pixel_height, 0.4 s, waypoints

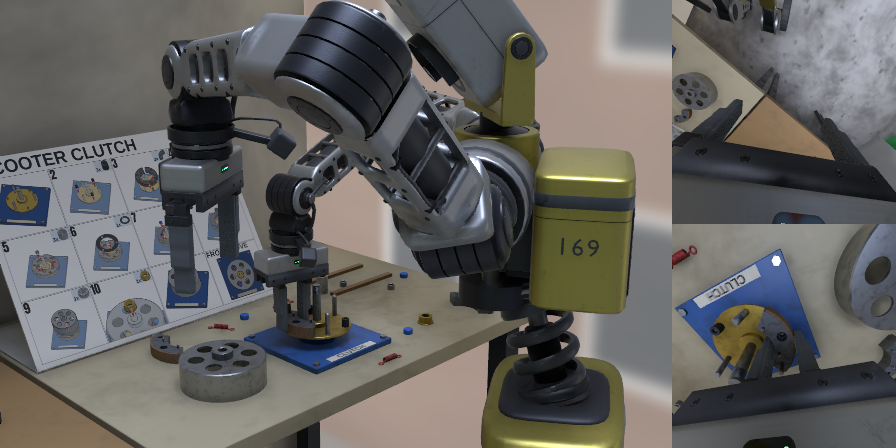R -77 567 1406, -1 100 1, -84 0 -55, 28. L -142 322 964, 0 100 0, -27 0 -96, 110. Base. Camera 618, 0 28 96, 100 1 0

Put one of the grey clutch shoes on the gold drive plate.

R291320051500500500515 L207262297 B500500500
